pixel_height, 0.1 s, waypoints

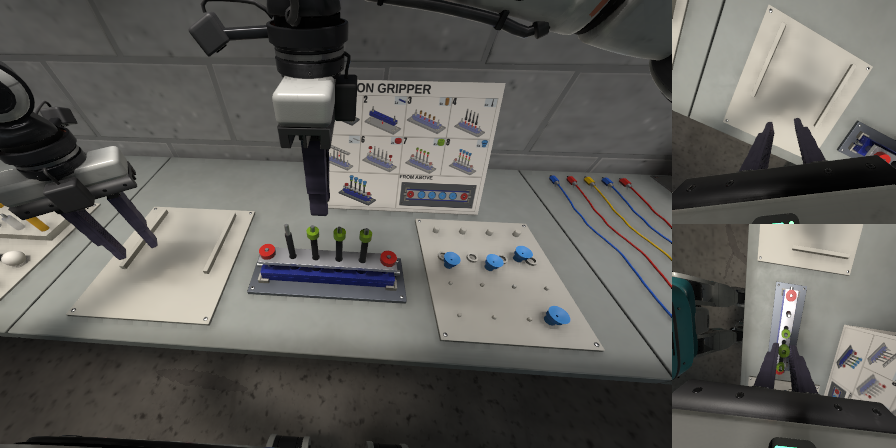R -23 238 266, 1 100 -1, 7 1 100, 20. L -357 346 268, 0 100 0, 85 0 52, 38. Base. Head 3 47. Camera 445, 0 74 68, 100 0 0

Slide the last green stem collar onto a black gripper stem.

R291201199501500501480 L134244099500500500500 B500500500 E501500
